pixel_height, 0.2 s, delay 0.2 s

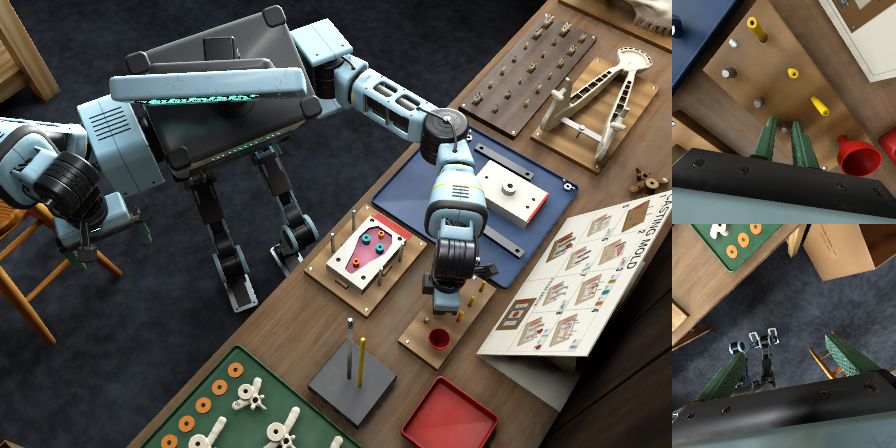R -412 922 510, 0 100 0, -89 0 -45, 110. L 203 1167 508, 0 100 1, -7 1 -100, 21. Base. Camera 1201, -1 85 52, 100 1 0

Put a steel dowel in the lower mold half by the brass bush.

L438302035500500500479 B500500500
